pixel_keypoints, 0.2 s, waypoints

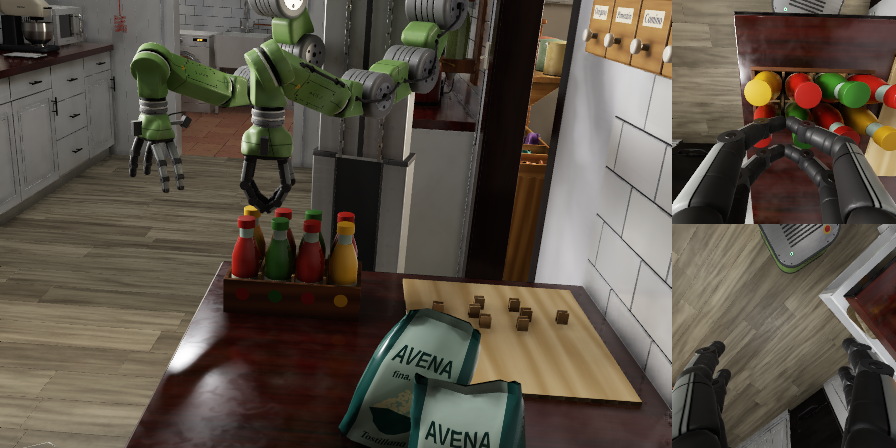R -409 -105 1551, -6 94 33, 69 28 -67, 126, tips 18 -74 147, 18 74 147, -18 74 147, -18 -74 147. L -131 -39 1280, -6 94 33, 100 7 -2, 0, tips 19 8 144, 18 -4 144, -18 -4 145, -18 7 145. Base. Camera 604, 6 -94 -33

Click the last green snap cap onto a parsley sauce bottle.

R319352501i500500500m500500500r500500500 L445379501450473501437472501t500502500i500498501m500501499r500498499 B500500500
